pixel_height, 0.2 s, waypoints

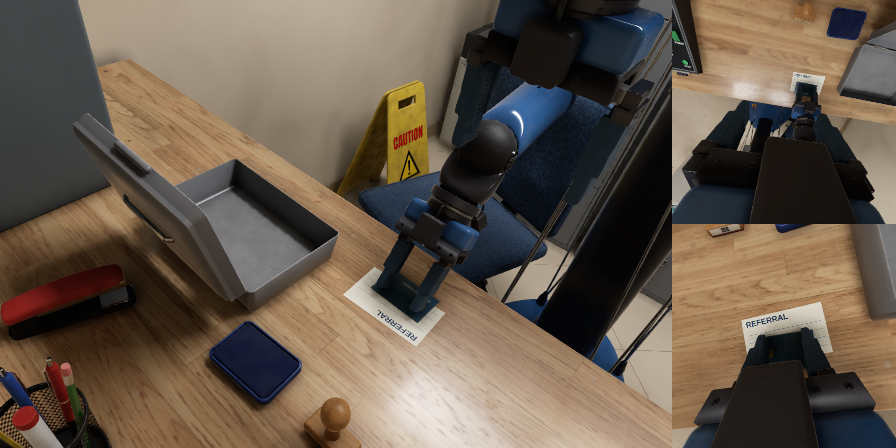R 132 514 432, -41 80 -43, -73 0 68, 48. L 170 214 332, 0 100 0, -73 0 69, 94. Camera 533, 5 67 74, 100 -7 0

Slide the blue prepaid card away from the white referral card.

R404288015500501499500 L519154319
